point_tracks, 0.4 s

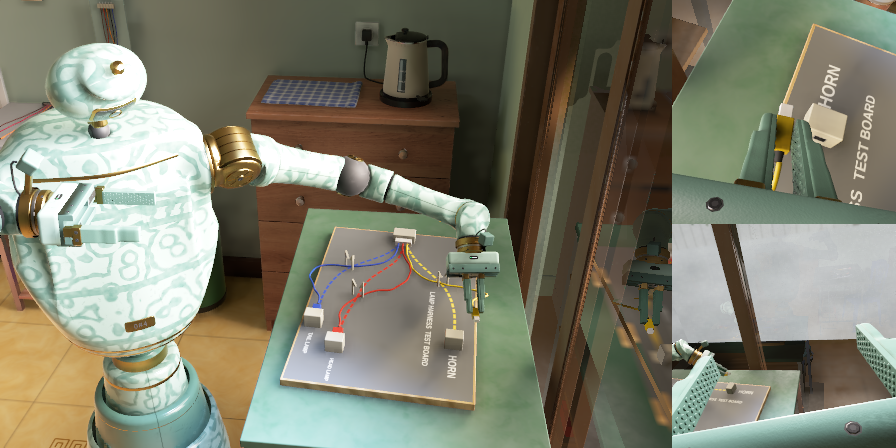R -274 -13 969, 100 2 9, 7 43 -90, 110. L 305 183 1524, 0 95 -31, -100 1 2, 14. Base. Camera 1043, 0 -86 -52
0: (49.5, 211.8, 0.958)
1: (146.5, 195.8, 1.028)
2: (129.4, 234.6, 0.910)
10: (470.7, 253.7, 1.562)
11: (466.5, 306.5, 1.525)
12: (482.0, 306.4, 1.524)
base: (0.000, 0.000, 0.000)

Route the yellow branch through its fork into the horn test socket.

0: (49.6, 211.9, 0.958)
1: (146.7, 195.9, 1.028)
2: (129.5, 234.7, 0.910)
10: (458.1, 262.4, 1.595)
11: (450.2, 313.5, 1.560)
12: (459.2, 314.3, 1.557)
